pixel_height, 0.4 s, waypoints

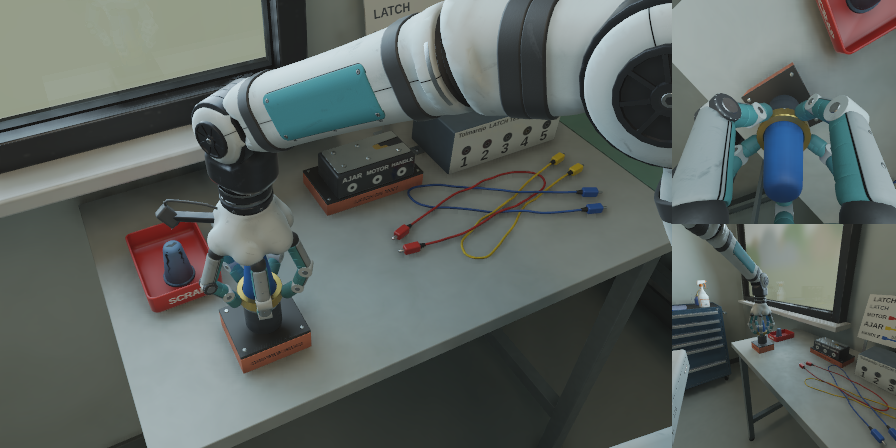R -100 599 517, 0 100 -1, 85 0 52, 52, tips 0 -34 146, 32 -11 145, 20 27 145, -20 28 146, -33 -10 146. Base. Camera 702, 0 69 73, 100 0 0

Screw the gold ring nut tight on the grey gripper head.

R259286105501531500485t500527486i466514480m477473480r521469479l536510480 B500500500
